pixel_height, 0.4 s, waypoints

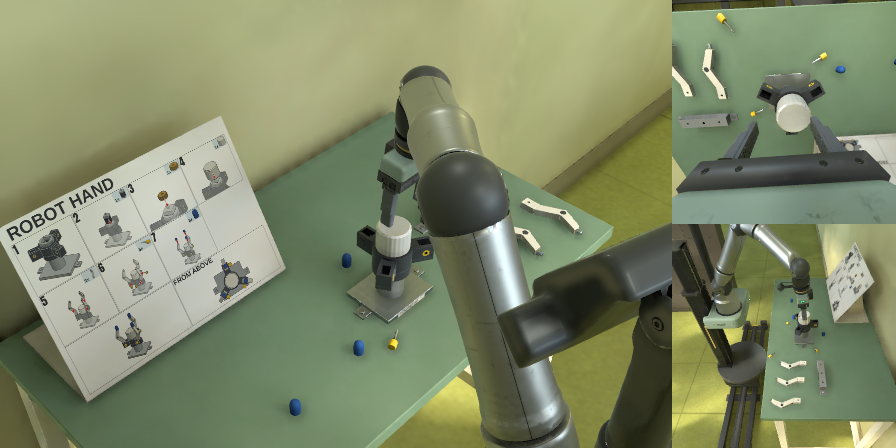R 115 883 1065, -8 100 3, -67 -3 -74, 75. Base. Camera 1073, 0 65 76, 100 0 0

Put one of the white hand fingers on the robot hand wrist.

R452178208526480548496 B500500500
